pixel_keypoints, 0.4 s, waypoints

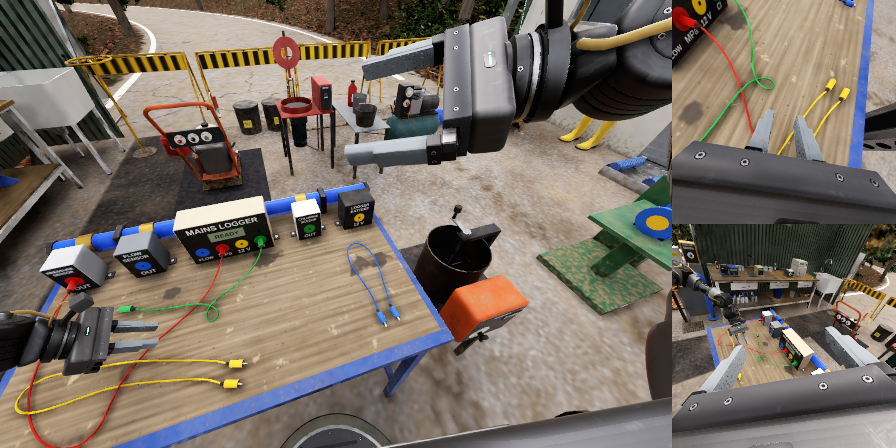R 33 -122 254, -91 -2 41, 18 -92 36, 110. L -407 244 531, 63 27 73, 46 63 -63, 29. Base. Head -7 45. Camera 640, 0 -71 -71

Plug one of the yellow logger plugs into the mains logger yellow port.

R666288500 L312677554368716494376679502 B500500500
